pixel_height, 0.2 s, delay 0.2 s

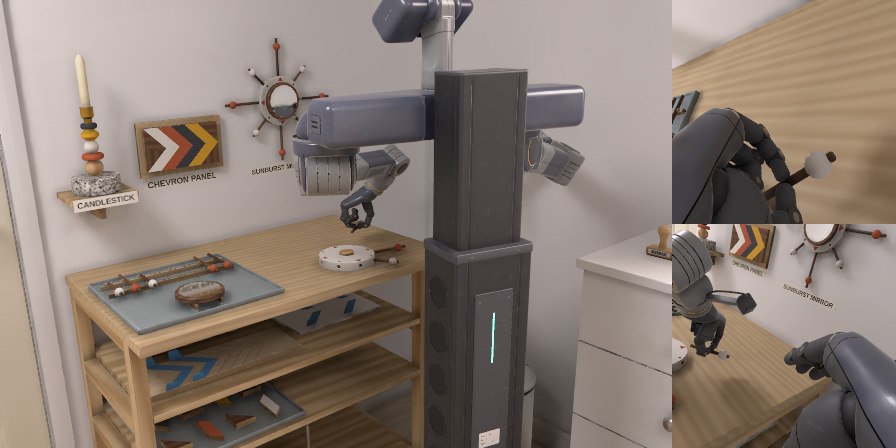R 346 398 1876, -52 80 -28, -84 -42 35, 96, tips 15 -12 123, 21 106 124, 4 106 125, -13 107 122, -28 104 102. L 40 530 1781, -1 100 -3, 95 0 -31, 0, tips 18 -37 106, 20 -54 108, 6 -45 62, -10 -42 56, -22 -42 51. Base. Camera 580, -1 27 96, 100 3 0

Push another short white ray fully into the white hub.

R457174183500500500500 L359244008501494500500t501496498i500505497m500501501r500500500l500500500
